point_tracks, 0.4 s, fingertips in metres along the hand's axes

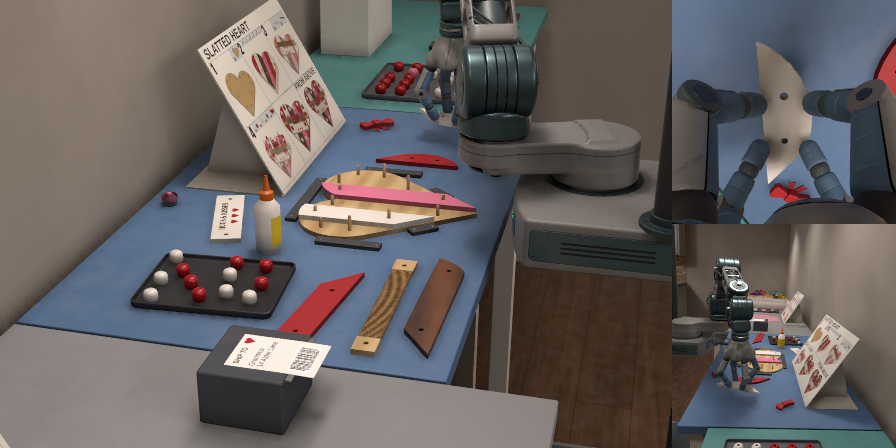R 234 -226 2228, 1 91 42, -99 8 -14, 50, tips 0 -34 155, 36 0 156, 0 35 156, -33 0 155. Base. Camera 783, -1 -91 -41
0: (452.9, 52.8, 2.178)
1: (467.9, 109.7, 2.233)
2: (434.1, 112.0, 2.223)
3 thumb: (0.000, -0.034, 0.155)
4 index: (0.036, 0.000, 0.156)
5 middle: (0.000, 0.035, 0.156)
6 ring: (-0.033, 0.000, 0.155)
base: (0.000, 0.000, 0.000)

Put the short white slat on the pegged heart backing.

0: (436.3, 56.4, 2.134)
1: (448.1, 117.2, 2.174)
2: (422.1, 113.6, 2.196)
3 thumb: (0.000, -0.011, 0.145)
4 index: (-0.001, 0.000, 0.138)
5 middle: (0.000, -0.001, 0.137)
6 ring: (0.002, 0.000, 0.137)
